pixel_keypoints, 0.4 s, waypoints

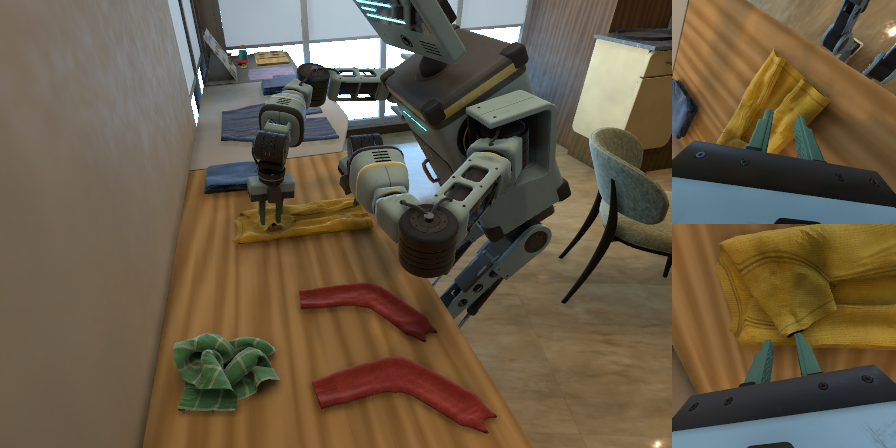R -175 -14 1106, -11 81 57, 93 -12 34, 30. L 46 -74 1107, -9 43 90, 54 78 -32, 30. Base. Camera 1445, -4 -84 -55

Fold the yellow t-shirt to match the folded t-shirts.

R425406538418469529436467525 L483428450489480449473466446
